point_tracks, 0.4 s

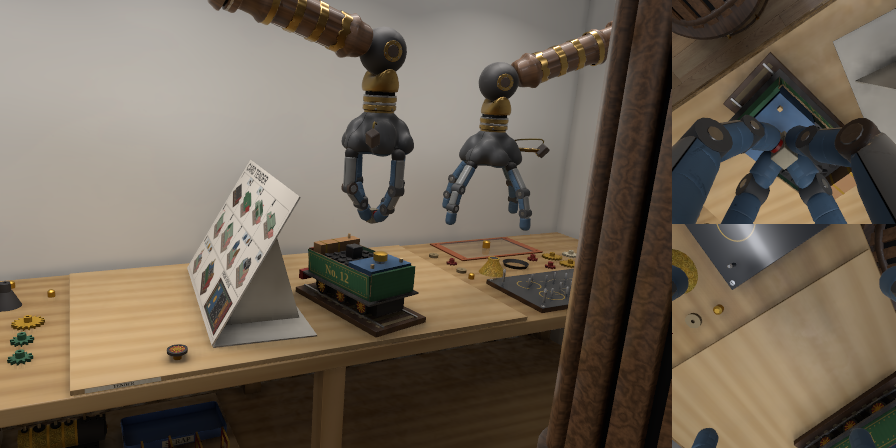R 330 -27 1289, -4 97 25, -79 12 -60, 195, tips 0 -107 179, 107 0 179, 0 107 179, -107 0 179. L 68 -25 1066, -4 97 25, -80 11 -59, 11, tips 0 16 178, 18 0 178, 0 -15 179, -15 0 179. Base. Camera 479, 5 -97 -25
0: (488.8, 157.4, 1.259)
1: (512.2, 205.9, 1.353)
2: (450.3, 216.2, 1.225)
3: (0.000, -0.107, 0.179)
4: (0.107, 0.000, 0.179)
5: (0.000, 0.107, 0.179)
6: (-0.107, 0.000, 0.179)
10: (376.0, 144.6, 1.036)
11: (365.5, 210.5, 1.057)
12: (378.4, 208.8, 1.075)
13: (0.000, 0.016, 0.178)
14: (0.018, 0.000, 0.178)
15: (0.000, -0.015, 0.179)
16: (-0.015, 0.000, 0.179)
base: (0.000, 0.000, 0.000)

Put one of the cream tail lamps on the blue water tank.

0: (488.8, 157.5, 1.259)
1: (512.1, 206.0, 1.353)
2: (450.3, 216.3, 1.225)
3: (0.000, -0.108, 0.178)
10: (376.8, 182.5, 1.056)
11: (368.8, 246.0, 1.080)
12: (376.8, 244.5, 1.092)
13: (0.000, 0.009, 0.175)
14: (0.007, 0.000, 0.172)
15: (0.000, -0.004, 0.172)
16: (-0.004, 0.000, 0.172)
